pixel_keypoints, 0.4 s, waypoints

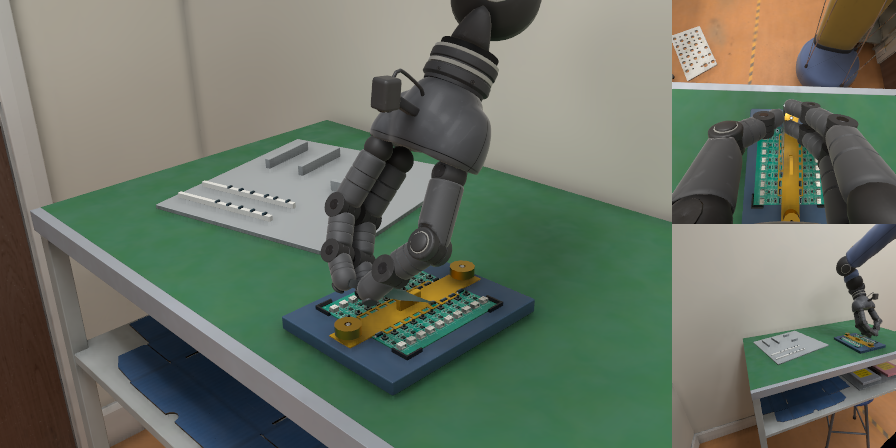R 27 45 692, -41 91 2, -62 -30 72, 0, tips 0 -10 176, 15 9 178, -15 9 178. Camera 1189, -5 -91 -41

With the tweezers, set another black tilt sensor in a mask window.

R589384501539581502524568501t500512494i500489495m500490495
